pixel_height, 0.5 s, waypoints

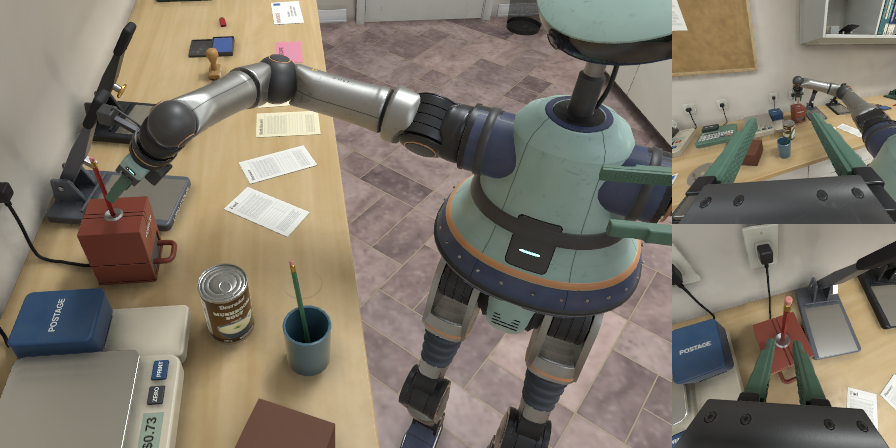R -378 637 745, -61 76 24, 36 0 93, 26. L 315 417 472, -97 7 23, 22 -5 97, 80. Camera 847, 0 69 72, 100 0 0

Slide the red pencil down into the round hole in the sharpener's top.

R122163275499500498500 L615199430
